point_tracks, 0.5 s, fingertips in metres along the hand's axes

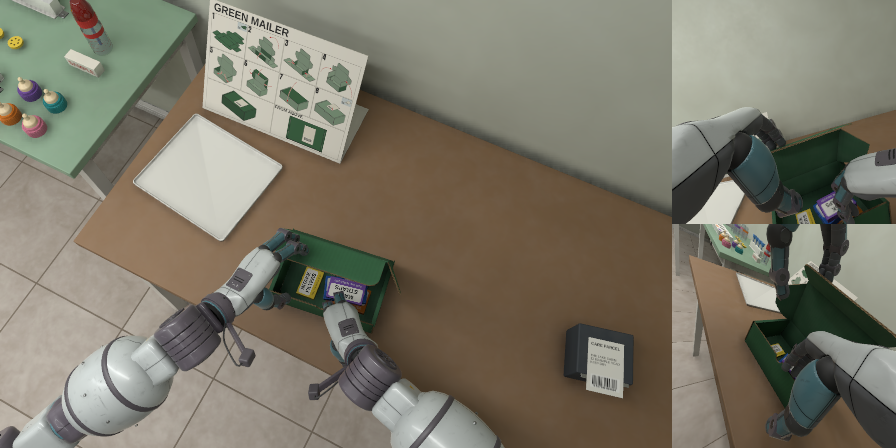R 8 237 1161, -1 36 93, -23 -91 34, 80, tips 21 8 153, 30 108 154, 6 108 154. L -89 98 1067, 46 7 88, -30 95 8, 84, tips 22 -7 153, 30 -109 154, 7 -115 154. Base. Camera 1260, 0 -40 -92
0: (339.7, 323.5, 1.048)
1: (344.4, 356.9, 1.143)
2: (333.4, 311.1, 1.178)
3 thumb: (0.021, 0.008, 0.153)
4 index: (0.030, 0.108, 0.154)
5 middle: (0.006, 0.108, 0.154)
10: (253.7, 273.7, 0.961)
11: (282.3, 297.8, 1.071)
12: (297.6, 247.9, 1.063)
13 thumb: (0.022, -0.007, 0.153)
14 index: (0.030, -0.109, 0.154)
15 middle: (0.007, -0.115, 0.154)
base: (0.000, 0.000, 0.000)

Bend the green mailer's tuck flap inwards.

0: (340.0, 322.3, 1.060)
1: (345.0, 358.8, 1.150)
2: (333.5, 311.1, 1.190)
3 thumb: (0.021, 0.007, 0.153)
5 middle: (0.006, 0.118, 0.157)
10: (254.5, 285.5, 0.994)
11: (283.9, 303.2, 1.106)
12: (297.1, 258.7, 1.094)
14 index: (0.030, -0.108, 0.155)
15 middle: (0.005, -0.100, 0.154)
